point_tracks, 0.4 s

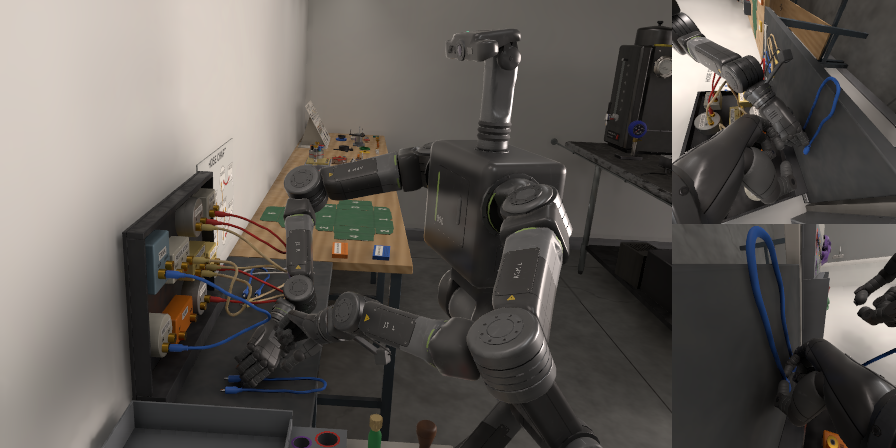R -200 327 1258, -74 66 11, 12 30 -95, 0, tips 17 37 105, 19 57 107, 7 44 73, -10 40 65, -21 39 58. L -109 263 1154, -74 66 11, 12 30 -95, 9, tips 17 -30 106, 18 -65 107, 7 -43 74, -10 -40 66, -21 -39 60. Base. Camera 1513, 4 -95 -29
0: (281.0, 343.5, 1.245)
1: (238.6, 377.7, 1.267)
2: (238.4, 382.9, 1.249)
3: (0.017, 0.037, 0.105)
4: (0.019, 0.057, 0.107)
5: (0.007, 0.044, 0.073)
6: (-0.010, 0.040, 0.065)
7: (-0.021, 0.039, 0.058)
10: (324.5, 320.5, 1.141)
11: (278.1, 364.9, 1.140)
12: (277.5, 356.9, 1.168)
13: (0.017, -0.030, 0.106)
14: (0.018, -0.065, 0.107)
15: (0.007, -0.043, 0.074)
16: (-0.010, -0.040, 0.066)
17: (-0.021, -0.039, 0.060)
base: (0.000, 0.000, 0.000)

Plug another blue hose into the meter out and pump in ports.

0: (281.8, 334.0, 1.252)
1: (240.4, 366.7, 1.281)
2: (239.5, 371.8, 1.261)
3: (0.019, 0.051, 0.098)
4: (0.022, 0.042, 0.099)
5: (0.007, 0.044, 0.068)
6: (-0.010, 0.040, 0.060)
7: (-0.020, 0.040, 0.055)
10: (324.1, 320.6, 1.141)
11: (277.6, 365.1, 1.140)
12: (277.1, 357.1, 1.168)
13: (0.017, -0.029, 0.106)
14: (0.017, -0.065, 0.108)
15: (0.007, -0.043, 0.075)
17: (-0.021, -0.039, 0.059)
